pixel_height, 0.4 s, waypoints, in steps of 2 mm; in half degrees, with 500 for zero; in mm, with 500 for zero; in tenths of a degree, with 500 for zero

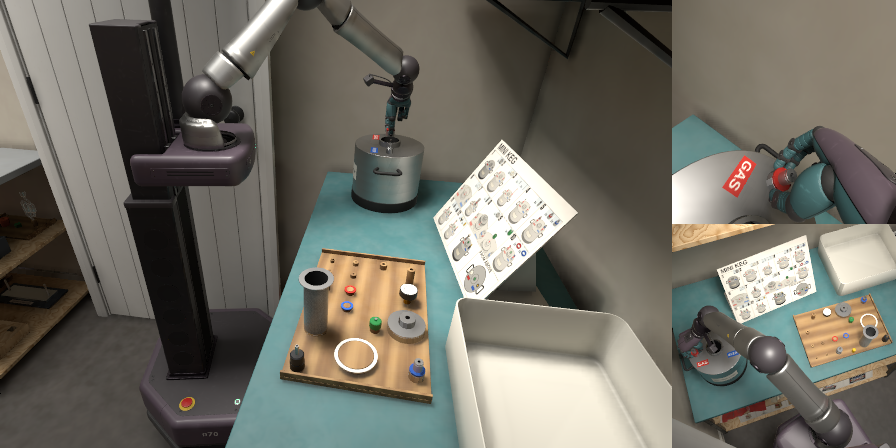R 196 400 1292, -1 100 -1, 8 1 100, 22, tips 14 27 125, 24 63 125, 7 64 125, -9 40 59, -21 39 54. Base. Camera 1394, 2 51 86, 100 -4 0

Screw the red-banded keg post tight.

R389129496499604499484t503516496i499493498m500494498r499501499l500502498 B500500500
